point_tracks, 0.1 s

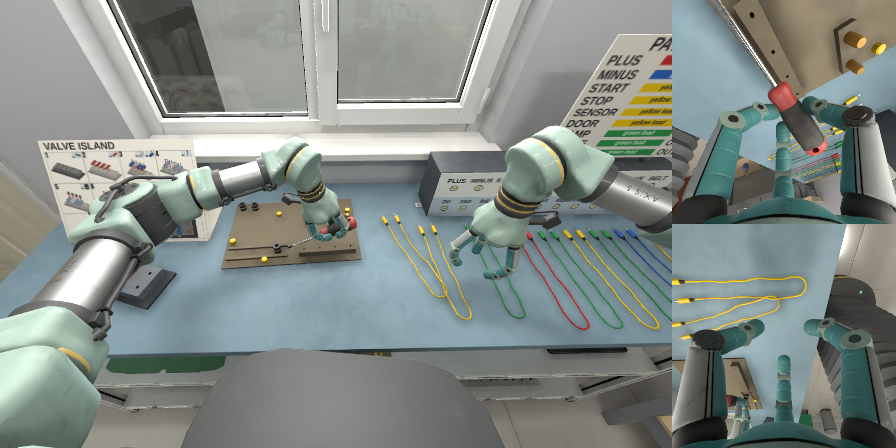R 287 75 541, -3 69 72, -47 63 -62, 52, tips 0 -34 147, 29 17 147, -29 17 146. L -8 22 681, 27 59 76, -10 -76 64, 25, tips 0 32 146, 11 -7 145, -13 -9 145. Base. Head 5 46. Camera 1391, 0 -69 -72
0: (502.3, 218.4, 0.455)
1: (476.2, 247.5, 0.564)
2: (471.4, 272.2, 0.519)
3: (0.000, -0.034, 0.147)
4: (0.029, 0.017, 0.147)
5: (-0.029, 0.017, 0.146)
10: (316.7, 201.2, 0.591)
11: (331.0, 224.9, 0.696)
12: (332.7, 238.4, 0.667)
13: (0.000, 0.032, 0.146)
14: (0.011, -0.007, 0.145)
15: (-0.013, -0.009, 0.145)
base: (0.000, 0.000, 0.000)
head: (0.082, 0.798)

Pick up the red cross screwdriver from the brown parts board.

0: (492.7, 212.9, 0.443)
1: (459.9, 243.5, 0.552)
2: (453.8, 267.0, 0.505)
10: (306.7, 205.5, 0.561)
11: (330.9, 232.3, 0.653)
12: (331.3, 241.9, 0.632)
13: (0.000, 0.023, 0.144)
14: (0.008, 0.000, 0.142)
15: (-0.011, -0.003, 0.143)
